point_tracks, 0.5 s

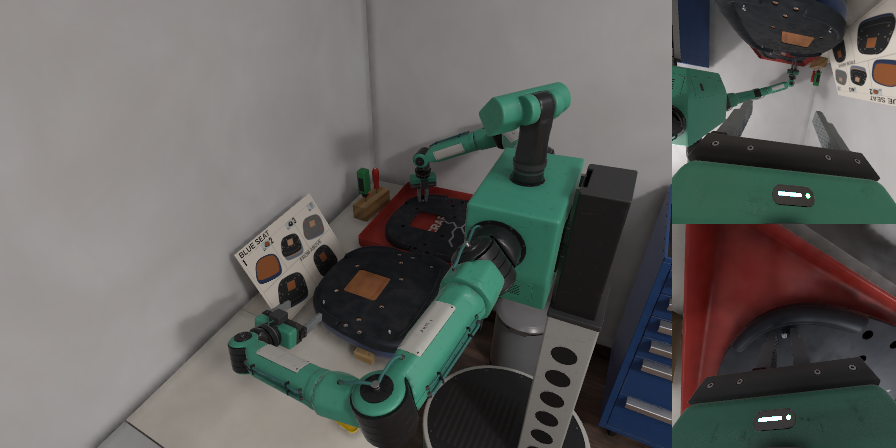R 395 -115 2071, 10 82 57, 99 -11 -1, 19. L -88 227 1176, 54 -28 79, -84 -24 49, 90. Base. Camera 1877, -10 -82 -56
0: (422.0, 174.5, 2.003)
1: (417.5, 198.2, 2.071)
2: (426.1, 197.2, 2.071)
10: (270.7, 333.0, 1.081)
11: (284.2, 304.1, 1.203)
12: (318.4, 318.1, 1.149)
base: (0.000, 0.000, 0.000)

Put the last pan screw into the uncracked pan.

0: (422.0, 172.3, 1.997)
1: (419.7, 195.9, 2.065)
2: (424.2, 195.3, 2.065)
10: (270.6, 332.9, 1.081)
11: (284.2, 304.0, 1.203)
12: (318.3, 318.1, 1.150)
